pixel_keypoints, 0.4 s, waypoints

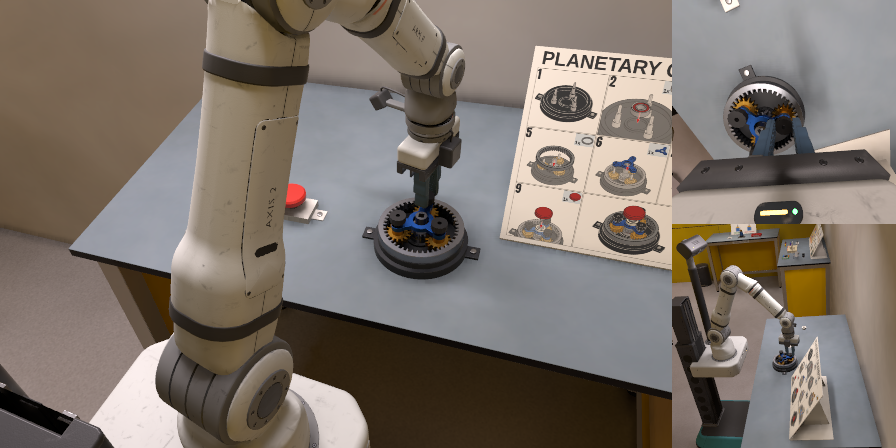R 144 -49 938, 7 71 70, 56 -61 56, 24. Camera 710, -7 -71 -70

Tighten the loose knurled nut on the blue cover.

R592360501580455513599451488
